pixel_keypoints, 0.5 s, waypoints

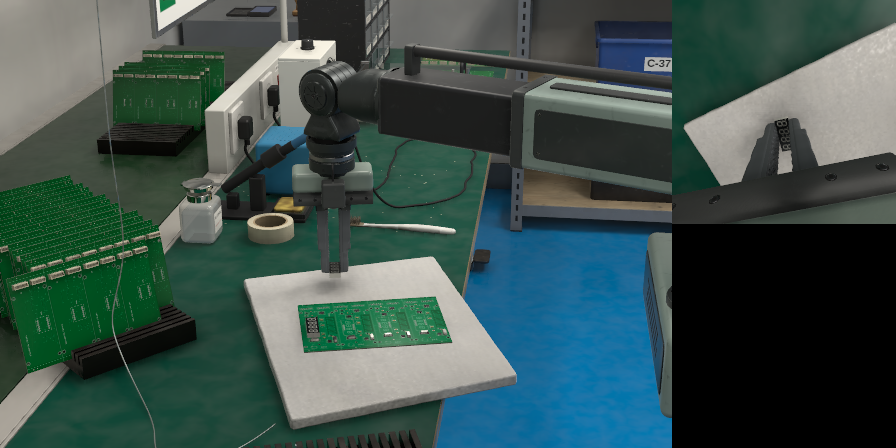R -2 55 1614, 2 92 38, 100 -3 2, 15. Camera 694, -2 -93 -37

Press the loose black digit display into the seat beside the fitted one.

R505476439496597443518594444
